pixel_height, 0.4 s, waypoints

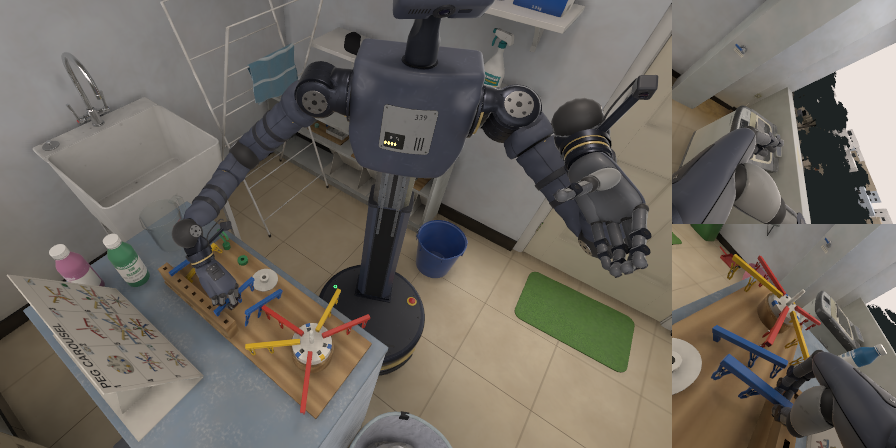R -279 906 495, -7 99 -14, 78 -3 -62, 6, tips 14 36 124, 24 57 126, 7 58 125, -10 43 56, -22 42 51. L 340 346 298, -68 -4 -73, -68 -34 65, 96, tips 15 12 123, 21 -106 124, 4 -106 125, -13 -107 122, -28 -104 102. Base. Camera 1003, 2 76 65, 100 -2 0

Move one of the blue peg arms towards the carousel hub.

R228302086499500499494t503523490i497487495m499489495r500500500l500500500 L598226656 B500500500
